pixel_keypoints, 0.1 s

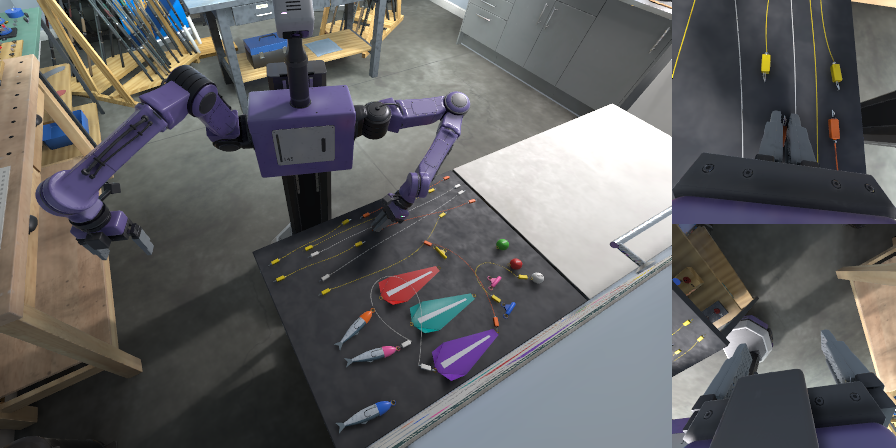R -514 65 767, -1 59 81, -99 11 -9, 94. L 147 8 1124, -55 64 53, -35 -76 55, 11. Base. Camera 934, 1 -59 -81

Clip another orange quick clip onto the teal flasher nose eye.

R261494500 L562468500539499497540505503 B500500500
